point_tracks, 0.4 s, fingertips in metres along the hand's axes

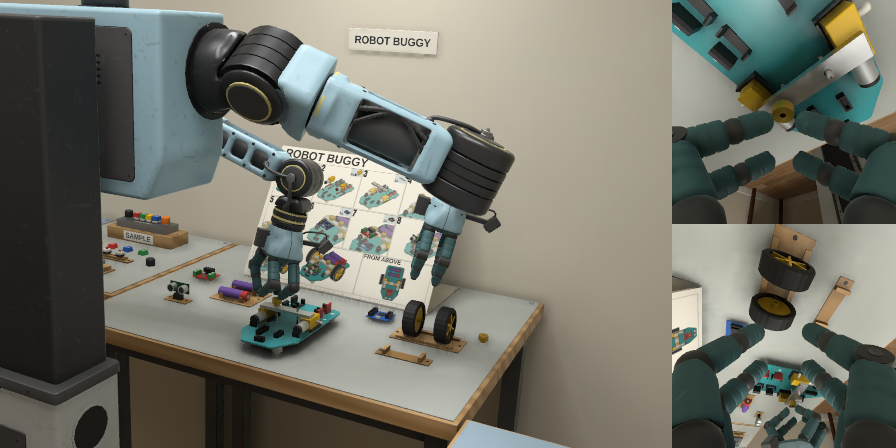R 155 80 1307, -28 92 27, -12 25 -96, 30, tips 19 -23 130, 19 23 131, -19 23 131, -19 -23 131. L -120 132 1326, -27 95 15, 37 25 -89, 14, tips 19 15 109, 19 -15 109, -19 -14 109, -19 15 109. Base. Camera 534, 4 -97 -25
0: (447.8, 204.6, 1.275)
1: (425.3, 265.2, 1.331)
2: (425.2, 274.0, 1.284)
3 thumb: (0.019, -0.023, 0.130)
4 index: (0.019, 0.023, 0.131)
5 middle: (-0.019, 0.023, 0.131)
6 ring: (-0.019, -0.023, 0.131)
10: (283.9, 233.3, 1.308)
11: (269.1, 302.1, 1.311)
12: (263.4, 295.6, 1.341)
13 thumb: (0.019, 0.015, 0.109)
14 index: (0.019, -0.015, 0.109)
15 middle: (-0.019, -0.014, 0.109)
16 ring: (-0.019, 0.015, 0.109)
base: (0.000, 0.000, 0.000)

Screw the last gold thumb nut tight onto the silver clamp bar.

0: (447.8, 204.7, 1.275)
1: (425.4, 265.3, 1.331)
2: (425.2, 274.1, 1.283)
3 thumb: (0.019, -0.023, 0.131)
10: (279.8, 232.2, 1.313)
11: (284.7, 302.4, 1.313)
12: (265.3, 300.8, 1.317)
15 middle: (-0.019, -0.015, 0.109)
16 ring: (-0.019, 0.015, 0.108)
